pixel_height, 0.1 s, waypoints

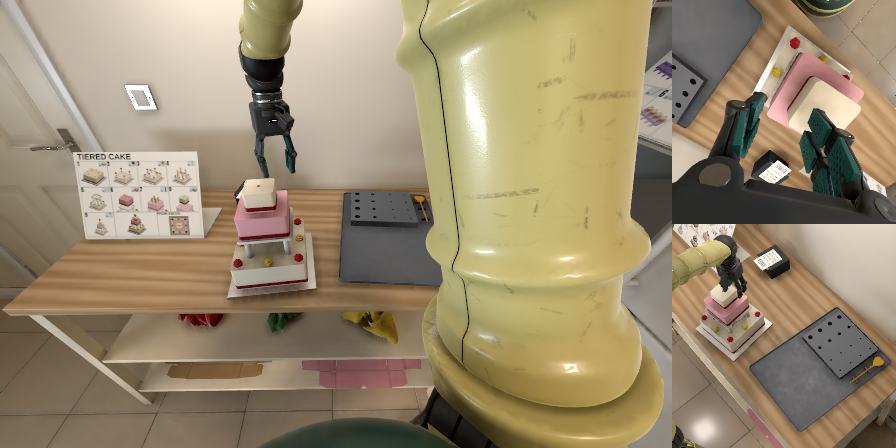R -149 288 604, -1 100 0, -92 -1 -38, 54. Base. Head -37 38. Camera 616, 0 62 79, 100 0 0

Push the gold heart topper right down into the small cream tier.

R295162322500474499499 B500500500 E501500
